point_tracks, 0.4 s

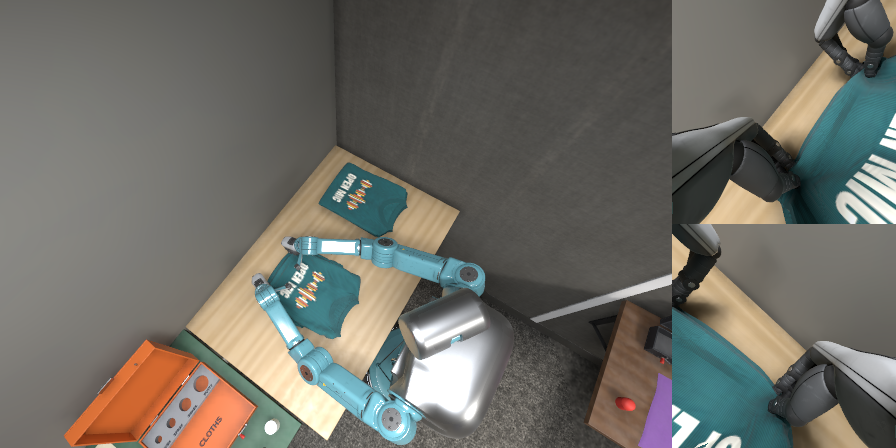R -191 120 1451, 1 42 91, -81 -53 25, 2, tips 14 31 124, 21 47 125, 4 48 125. L -296 262 1386, 1 42 91, 66 68 -32, 2, tips 15 -31 124, 21 -47 125, 3 -48 125. Base. Camera 1385, -2 -42 -91
0: (287.5, 240.1, 1.342)
1: (293.2, 251.8, 1.448)
2: (289.4, 249.0, 1.453)
3: (0.014, 0.031, 0.124)
4: (0.021, 0.047, 0.125)
5: (0.004, 0.048, 0.125)
10: (257.6, 278.1, 1.277)
11: (265.6, 287.7, 1.383)
12: (262.6, 283.8, 1.390)
13: (0.015, -0.031, 0.124)
14: (0.021, -0.047, 0.125)
15: (0.003, -0.048, 0.125)
base: (0.000, 0.000, 0.000)

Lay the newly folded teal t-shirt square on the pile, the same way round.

0: (287.9, 240.2, 1.340)
1: (293.3, 251.5, 1.447)
2: (289.7, 249.0, 1.452)
3: (0.020, 0.072, 0.104)
4: (0.017, 0.020, 0.109)
5: (0.006, 0.033, 0.116)
10: (257.7, 278.5, 1.275)
11: (265.4, 287.7, 1.382)
12: (262.6, 284.1, 1.388)
13: (0.020, -0.074, 0.102)
14: (0.017, -0.021, 0.109)
15: (0.006, -0.033, 0.116)
